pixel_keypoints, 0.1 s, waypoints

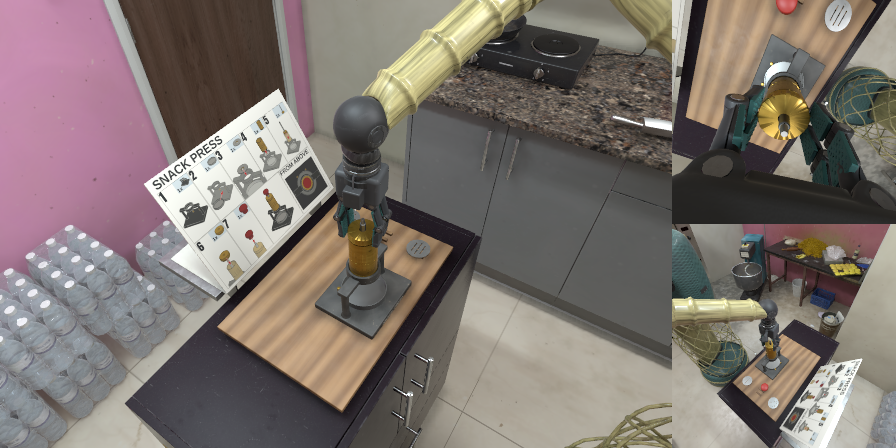R 51 7 884, 5 69 72, 91 27 -32, 56. Camera 901, -5 -69 -72

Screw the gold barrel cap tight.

R526432498511497497542511500
